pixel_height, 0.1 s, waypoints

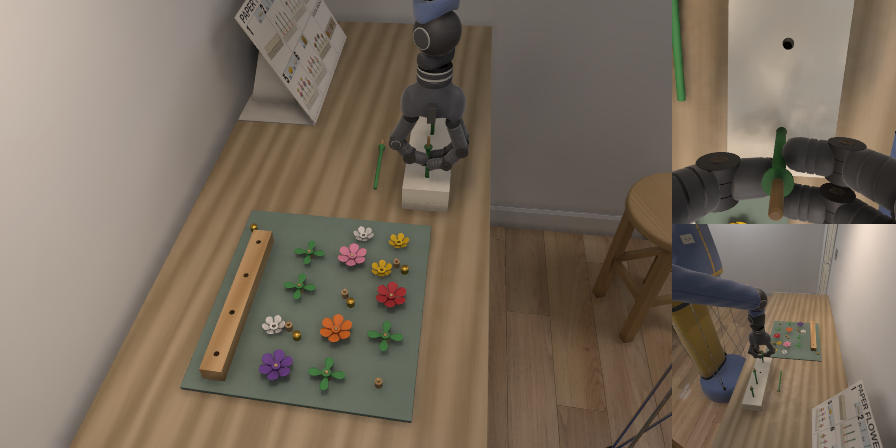R 135 720 864, 0 100 -4, 99 -1 -17, 0, tips 0 -13 158, 15 8 160, -15 6 159. Base. Camera 817, -4 71 70, 100 6 0

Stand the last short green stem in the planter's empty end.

R428164094501500501500t500502499i500497499m500501500 B500501500
